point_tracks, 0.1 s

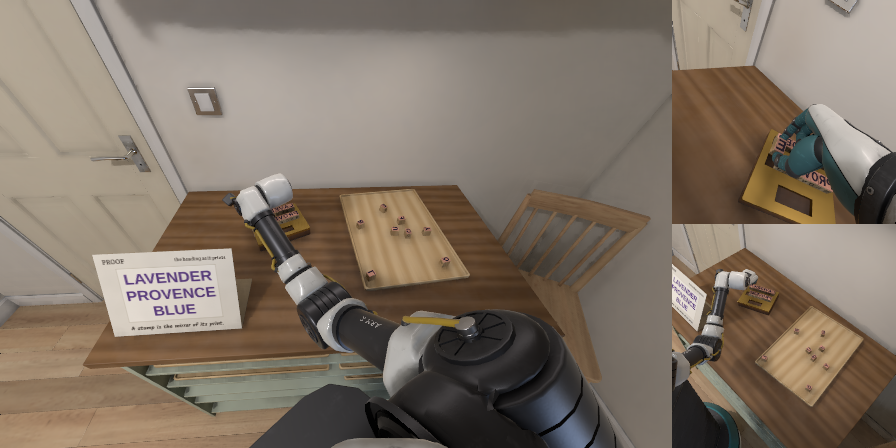R -258 -28 785, -26 65 72, -45 -74 50, 9, tips 16 30 124, 15 63 125, 6 45 63, -10 43 56, -22 42 51. Base. Head -40 42. Camera 1470, 2 -72 -69
0: (254.8, 185.7, 0.698)
1: (255.3, 217.6, 0.777)
2: (252.7, 210.9, 0.792)
3: (0.016, 0.030, 0.124)
4: (0.015, 0.063, 0.125)
5: (0.006, 0.045, 0.063)
6: (-0.010, 0.043, 0.056)
7: (-0.022, 0.042, 0.051)
base: (0.000, 0.000, 0.000)
head: (-0.698, 0.740)

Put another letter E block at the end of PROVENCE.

0: (254.8, 185.8, 0.698)
1: (254.8, 216.5, 0.779)
2: (253.0, 212.0, 0.789)
3: (0.017, 0.046, 0.119)
4: (0.018, 0.049, 0.120)
head: (-0.695, 0.739)
